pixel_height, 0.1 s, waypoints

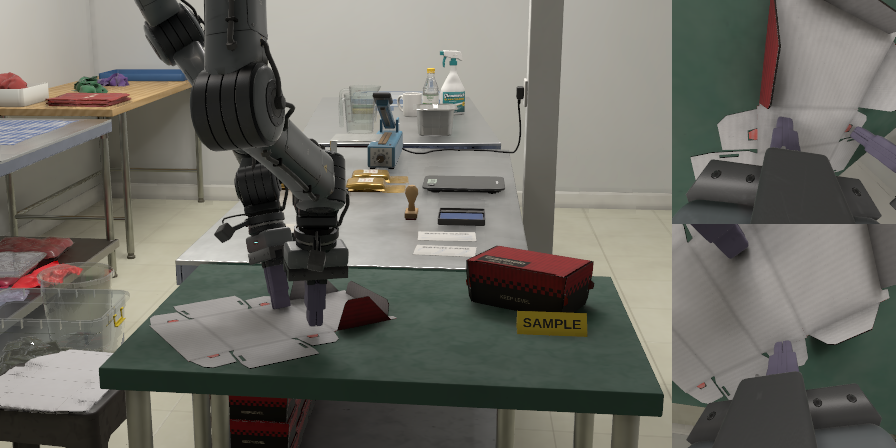R -39 518 1468, -4 99 10, 98 1 21, 0. L -102 536 1596, 18 93 -31, 46 -36 -81, 0. Base. Camera 551, 0 24 97, 100 1 0

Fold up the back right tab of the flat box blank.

R326330025488517496505 L279303010500500501500 B500500500
